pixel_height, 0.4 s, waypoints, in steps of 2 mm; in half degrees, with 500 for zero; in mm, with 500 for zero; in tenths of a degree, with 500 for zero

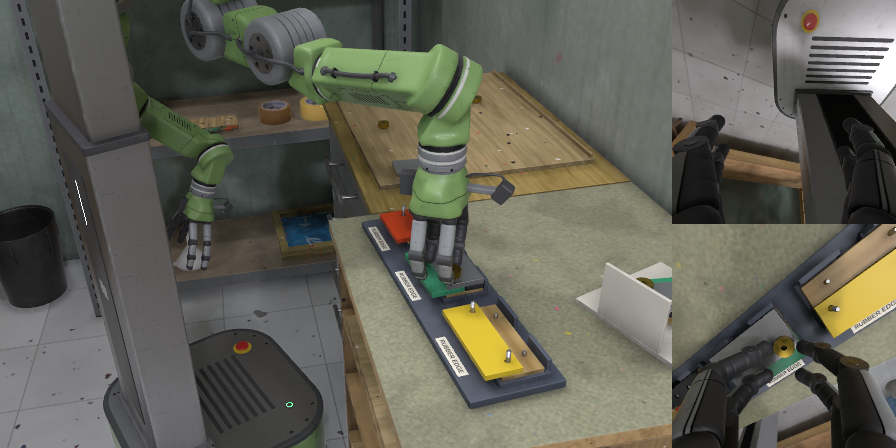R 112 541 809, 0 100 0, -36 0 -93, 27, tips 18 -21 147, 18 22 146, -18 21 146, -18 -21 146. L -410 913 1470, -36 91 -22, 53 0 -85, 126, tips 18 74 147, 18 -74 147, -18 -74 147, -18 74 147. Base. Camera 1465, -3 50 86, 100 5 0

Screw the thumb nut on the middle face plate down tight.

R438264462500500500490t500505500i500492500m500496500r500505500 L184250276500500500500 B500501500
